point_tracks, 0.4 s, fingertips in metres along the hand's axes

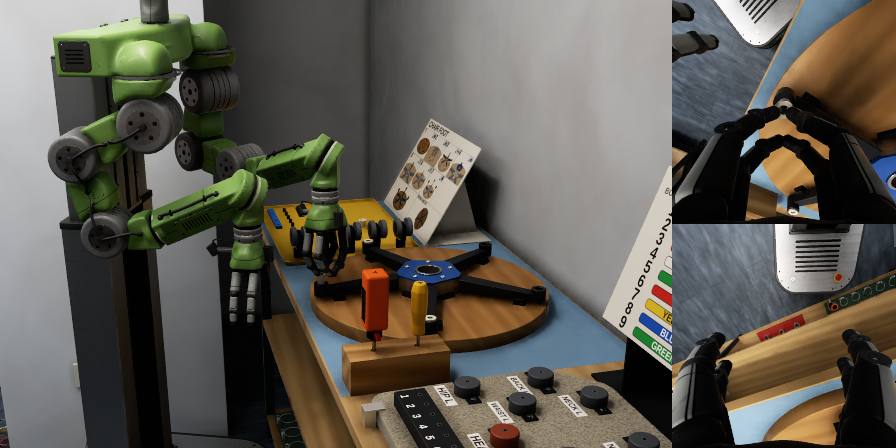R -182 173 1792, 1 95 32, 15 -32 94, 126, tips 18 -74 147, 18 74 147, -18 74 147, -18 -74 147. L -20 100 1844, 2 98 21, 73 -16 66, 5, tips 18 9 147, 18 -12 148, -18 -6 146, -18 4 146. Base. Camera 782, -1 -95 -32
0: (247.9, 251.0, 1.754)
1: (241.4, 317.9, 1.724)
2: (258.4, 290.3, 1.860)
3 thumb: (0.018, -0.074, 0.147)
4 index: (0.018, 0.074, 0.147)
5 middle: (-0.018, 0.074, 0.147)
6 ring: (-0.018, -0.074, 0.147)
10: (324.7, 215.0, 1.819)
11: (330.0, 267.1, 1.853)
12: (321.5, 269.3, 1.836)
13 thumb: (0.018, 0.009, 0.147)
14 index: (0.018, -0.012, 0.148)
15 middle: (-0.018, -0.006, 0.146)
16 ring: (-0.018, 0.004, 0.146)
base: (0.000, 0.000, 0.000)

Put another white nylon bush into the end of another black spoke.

0: (247.9, 251.0, 1.754)
1: (241.4, 317.9, 1.723)
2: (258.4, 290.3, 1.860)
10: (324.1, 217.3, 1.820)
11: (328.9, 269.5, 1.853)
12: (322.2, 271.3, 1.840)
13 thumb: (0.018, -0.007, 0.140)
14 index: (0.018, 0.012, 0.136)
15 middle: (-0.018, 0.011, 0.137)
16 ring: (-0.018, -0.014, 0.136)
